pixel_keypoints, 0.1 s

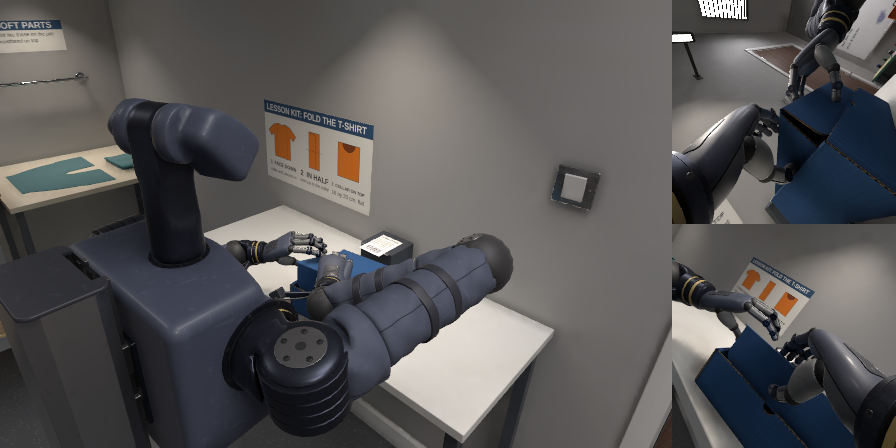R -15 136 1085, 6 39 92, 10 -92 39, 50, tips 15 15 125, 21 80 126, 4 80 125, -13 80 122, -27 82 109. L -55 101 1177, 90 37 23, -42 60 69, 61, tips 9 -13 121, 21 -89 125, 4 -89 125, -13 -89 122, -27 -89 109. Base. Camera 1549, 1 -90 -44

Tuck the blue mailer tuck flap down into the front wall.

R489561503491603504494566501t499502499i500499500m500500500r500500500l500500500 L437536504472575509486544498t508520500i500501500m500501500r500500500l499498499 B500500500
